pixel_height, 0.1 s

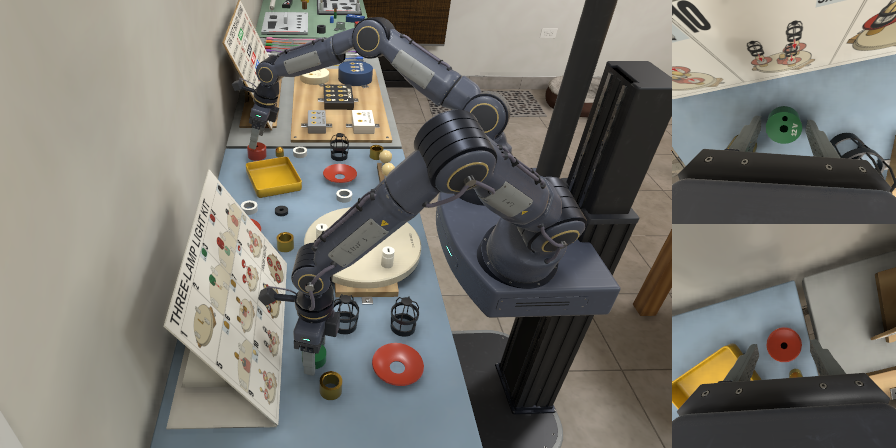R -222 791 1441, -25 97 4, 15 0 99, 74. L -22 837 668, 1 100 0, 24 0 97, 64. Base. Camera 854, 1 61 79, 100 -2 0

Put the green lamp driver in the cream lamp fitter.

L314353017500500500471 B500500500
